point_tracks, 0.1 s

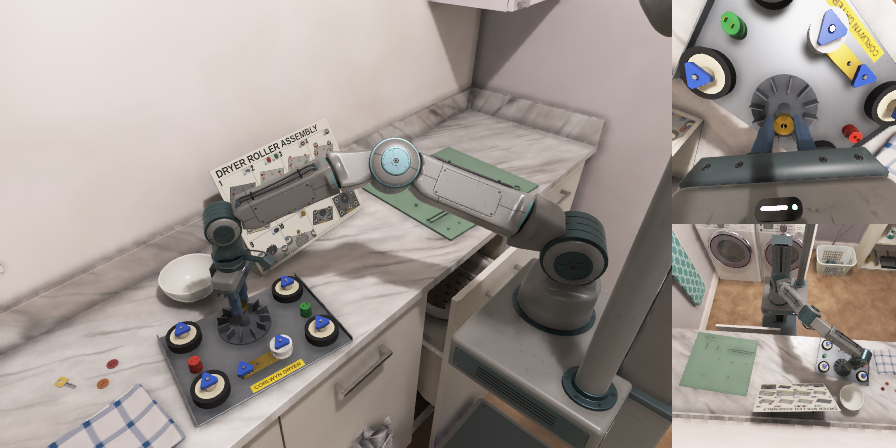R -213 178 1034, 4 80 60, -19 59 -78, 27. Base. Camera 821, -4 -81 -59
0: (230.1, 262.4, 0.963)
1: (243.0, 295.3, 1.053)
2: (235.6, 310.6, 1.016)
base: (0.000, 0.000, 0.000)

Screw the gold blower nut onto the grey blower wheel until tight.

0: (230.0, 262.4, 0.963)
1: (242.6, 300.3, 1.040)
2: (236.0, 305.6, 1.028)
